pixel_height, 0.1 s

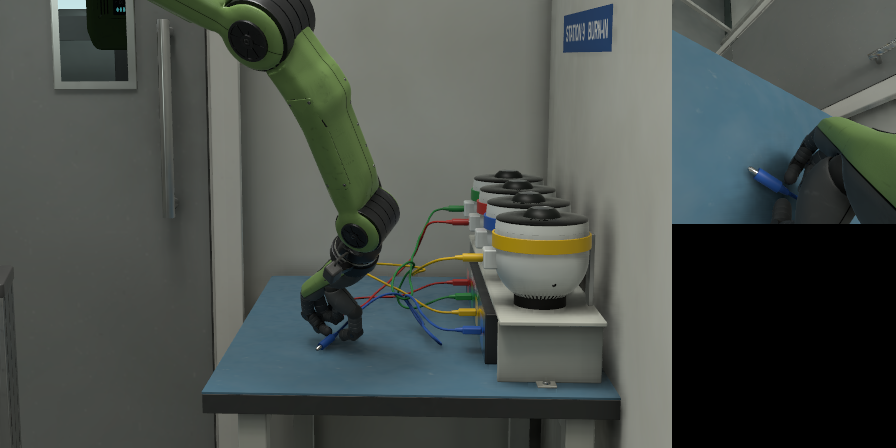R 2 397 1466, 24 94 23, -71 1 70, 8, tips 17 31 107, 18 64 108, 6 43 74, -10 40 66. Base. Camera 406, 0 16 99, 100 1 0

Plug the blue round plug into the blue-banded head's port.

R338338008500500500499t500502500i500498500m500500500r500500500 B500500500
